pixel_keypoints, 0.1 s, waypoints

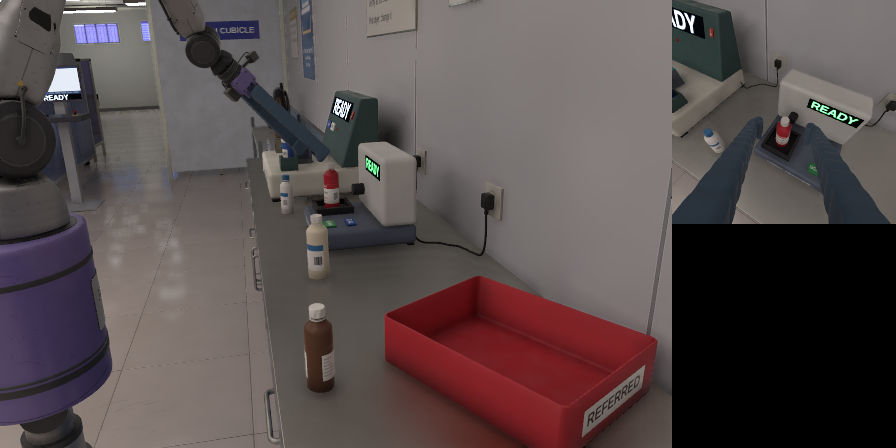R -76 -218 1573, 62 55 57, 54 23 -81, 100. Camera 1399, -4 -95 -30

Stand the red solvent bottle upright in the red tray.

R455371519472405518494414519
